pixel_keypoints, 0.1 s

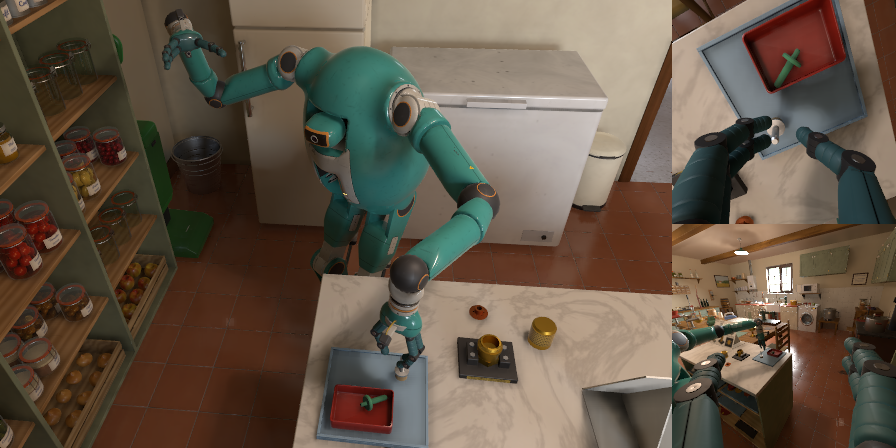R -373 -439 1398, 39 63 -67, -92 25 -30, 126, tips 0 -75 146, 12 74 147, -12 74 147. L 125 279 1140, -5 80 60, -83 -37 42, 26, tips 0 22 145, 12 -21 146, -12 -21 146. Base. Camera 1047, -2 -78 -63

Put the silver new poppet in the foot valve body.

R350224500 L566630507551678509573692509t500500500i500499500m500500500 B500500500
